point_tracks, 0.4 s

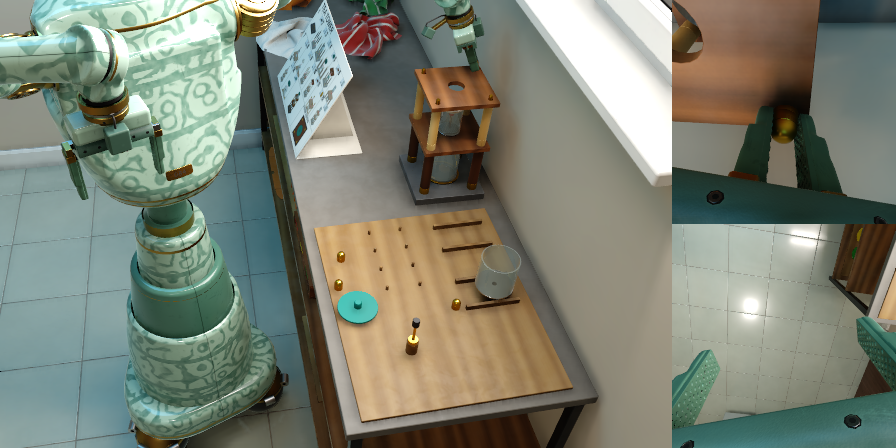R -328 -72 1107, -3 72 69, 85 -35 40, 110. L 349 -406 1833, 37 68 63, 7 -70 71, 19. Base. Camera 1314, 3 -71 -70
0: (105.4, 111.1, 1.024)
1: (78.2, 190.1, 1.082)
2: (160.6, 162.7, 1.133)
10: (460.8, 21.7, 1.758)
11: (472.6, 58.3, 1.847)
12: (473.5, 66.6, 1.820)
base: (0.000, 0.000, 0.000)

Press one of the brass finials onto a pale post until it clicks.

0: (105.1, 111.2, 1.024)
1: (77.8, 190.2, 1.081)
2: (160.3, 162.7, 1.133)
10: (460.7, 21.6, 1.758)
11: (471.9, 56.7, 1.853)
12: (473.3, 68.5, 1.814)
